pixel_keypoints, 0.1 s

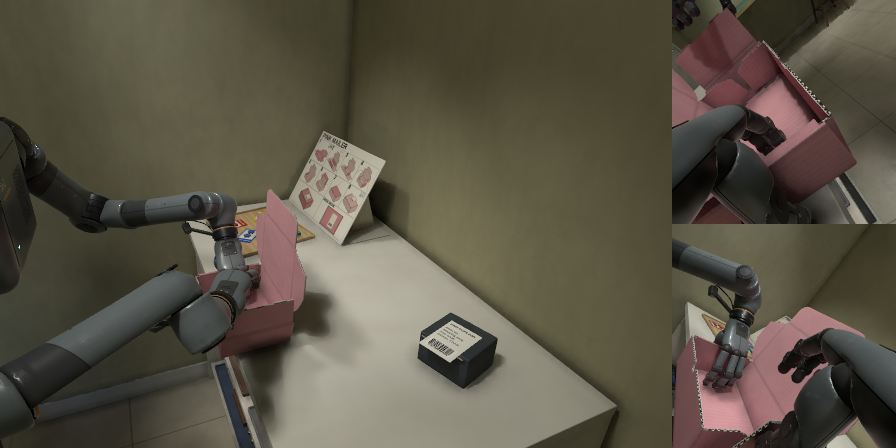R -200 156 908, 2 50 87, 13 -86 49, 68, tips 17 5 123, 27 89 125, 6 90 124, -16 90 121. L -275 176 1175, -1 91 42, -42 -39 82, 61, tips 16 -9 124, 27 -84 125, 6 -88 125, -16 -85 121. Base. Camera 681, 3 -91 -42

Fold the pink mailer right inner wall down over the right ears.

R388612459397677464408614463t501502500i500499500m500499500r500497500 L389546504388593509396621505t500500500i500497500m500503501r500500500 B500500500
